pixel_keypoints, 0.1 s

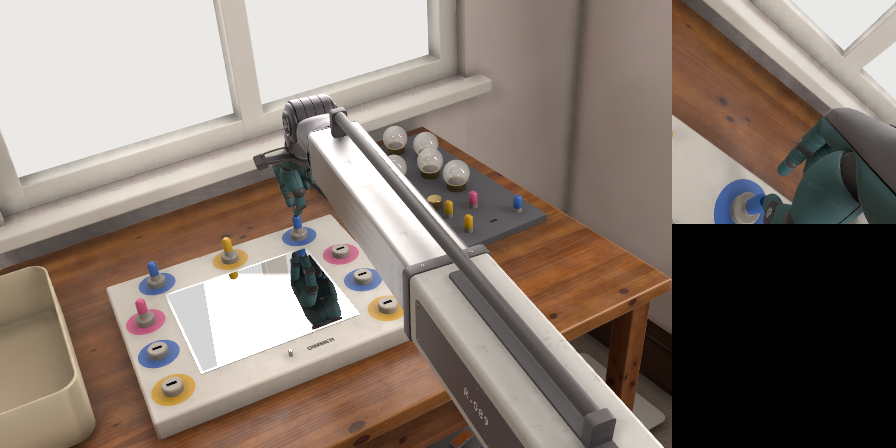R -74 -33 1354, 11 85 52, -41 -43 80, 6, tips 16 31 120, 15 69 123, 7 36 86, -8 32 76, -18 32 68. Base. Camera 1566, -10 -84 -54

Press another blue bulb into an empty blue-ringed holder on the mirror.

R448391505462488503456476507t499493503i500500500m500500500r500500501l501500503
